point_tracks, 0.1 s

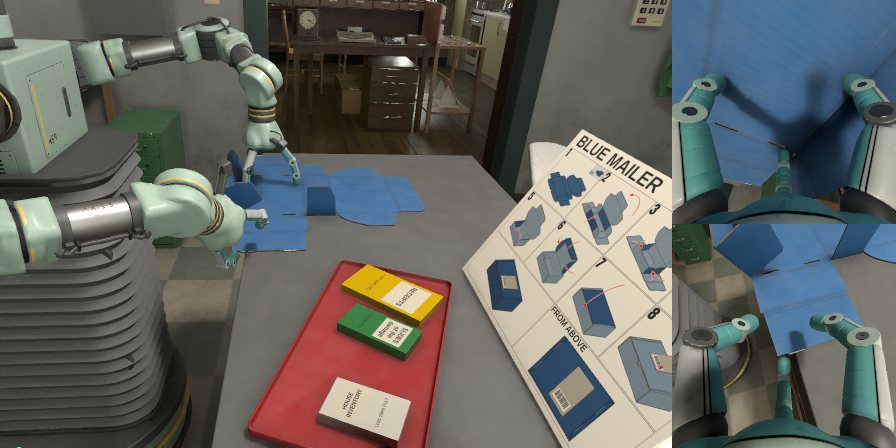R -181 17 873, 12 19 97, 78 59 -21, 66, tips 0 -41 147, 36 21 147, -36 20 147. L -173 -105 1145, -4 88 47, -43 41 -80, 137, tips 0 77 146, 66 -38 147, -66 -39 146. Base. Camera 1308, 4 -88 -47
0: (212.4, 219.4, 0.756)
1: (220.0, 218.2, 0.882)
2: (254.2, 246.2, 0.864)
3: (0.000, -0.041, 0.147)
4: (0.036, 0.021, 0.147)
5: (-0.036, 0.020, 0.147)
10: (261.8, 131.2, 1.088)
11: (244.6, 191.1, 1.081)
12: (280.5, 169.0, 1.208)
13: (0.000, 0.077, 0.146)
14: (0.066, -0.038, 0.147)
15: (-0.066, -0.039, 0.146)
base: (0.000, 0.000, 0.000)

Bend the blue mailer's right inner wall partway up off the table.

0: (215.1, 200.0, 0.774)
1: (222.1, 201.3, 0.900)
2: (255.7, 228.4, 0.882)
4: (0.036, 0.021, 0.146)
5: (-0.036, 0.021, 0.147)
10: (261.7, 138.3, 1.097)
11: (246.2, 196.5, 1.096)
12: (278.8, 176.3, 1.211)
13: (0.000, 0.072, 0.147)
14: (0.064, -0.034, 0.148)
15: (-0.058, -0.030, 0.150)
